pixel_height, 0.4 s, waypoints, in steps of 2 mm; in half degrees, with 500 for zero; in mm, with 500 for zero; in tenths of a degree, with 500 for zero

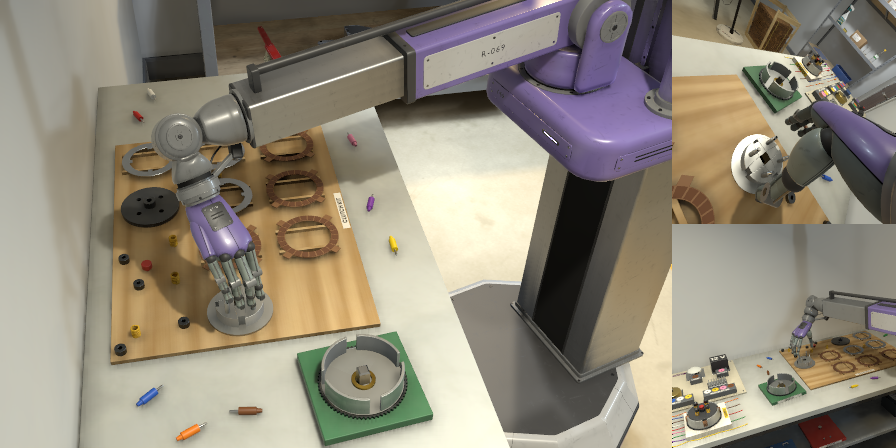R -151 896 883, 0 100 0, 60 0 -80, 93, tips 16 -10 122, 21 104 119, 4 105 123, -13 101 120, -28 99 100. Base. Camera 1847, 0 67 74, 100 0 0

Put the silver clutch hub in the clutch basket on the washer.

R239294453499499501498t499502500i500496501m500498500r500499499l500499500 B500500500
